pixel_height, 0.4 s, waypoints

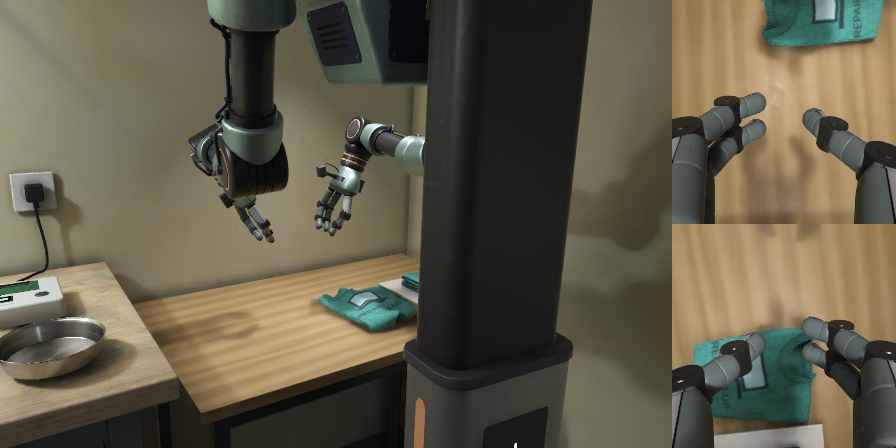R -15 312 1228, -36 92 -15, -48 -4 88, 28, tips 0 -23 145, 12 22 146, -12 22 147. L -158 314 1165, 43 87 23, 48 0 -88, 28, tips 0 23 145, 12 -22 147, -12 -22 146. Base. Camera 520, 0 24 97, 100 -1 0

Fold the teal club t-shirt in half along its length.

R330226207499500501501t500500500i500500500m500500499 L267232206499500501501t500500500i500499500m500500500 B518412515
